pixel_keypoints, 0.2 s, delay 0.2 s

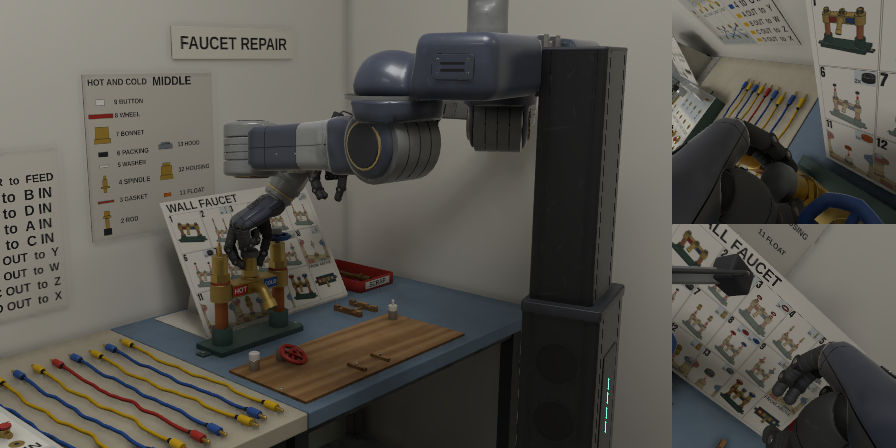R -14 -65 1732, 0 98 20, -78 -13 61, 28, tips 15 25 124, 23 68 125, 6 68 125, -10 40 66, -21 39 59. L -172 73 1591, 0 98 21, 95 -6 29, 22, tips 15 -28 124, 24 -65 125, 6 -65 125, -10 -43 56, -22 -42 51. Base. Camera 1380, 0 -98 -20

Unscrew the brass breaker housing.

R493372500t500500500i500500500r500500499l500500499 L411464500425554492401551508t500505500i500495500m500495500r500501500l501500500 B500500500
